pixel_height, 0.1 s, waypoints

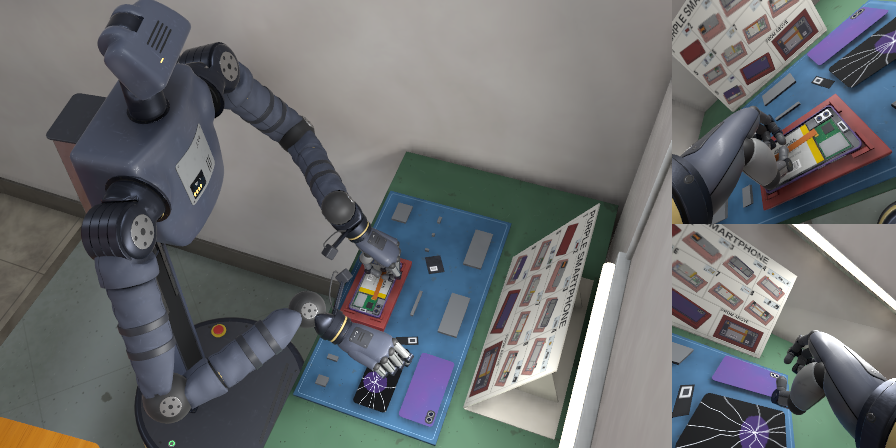R 56 1427 789, 44 90 -7, 77 -42 -48, 11, tips 18 28 107, 18 66 108, 7 43 74, -10 40 66, -21 39 60. L 35 1502 1054, 0 100 0, -93 0 37, 0, tips 17 -38 106, 19 -56 107, 7 -43 74, -10 -40 66, -22 -39 60. Camera 1548, -4 78 63, 100 5 0

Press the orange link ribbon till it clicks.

R395362121501500500501t500500500i500500500m500500499r500500500l500500500 L380279037500500499500t500500500i500500500m500500500r500500500l500500500
